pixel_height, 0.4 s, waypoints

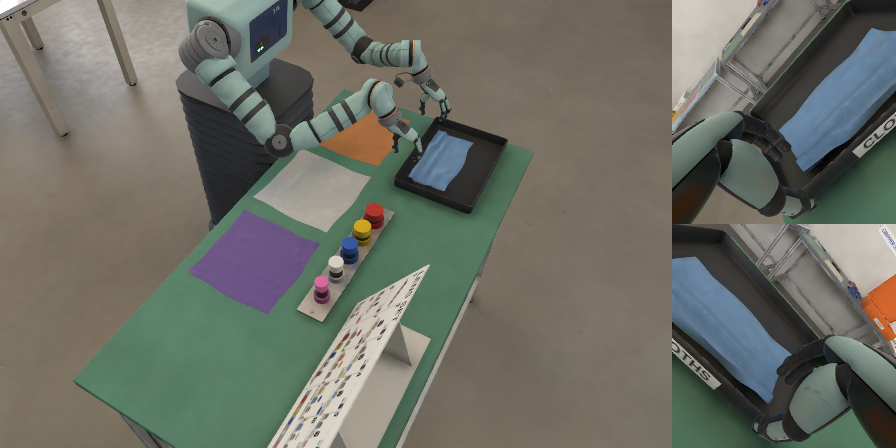R 200 1025 1150, 1 100 0, 87 -1 -48, 46, tips 12 10 104, 18 69 105, 3 68 105. L 297 1025 1328, 0 100 -1, -87 1 48, 46, tips 13 -10 105, 18 -69 105, 3 -69 105. Base. Camera 1103, 0 76 65, 100 0 0

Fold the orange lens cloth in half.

R383145071500499501507t501496500i500505500m500504500 L410107072501499501507t500505500i500495500m500495500 B500500500
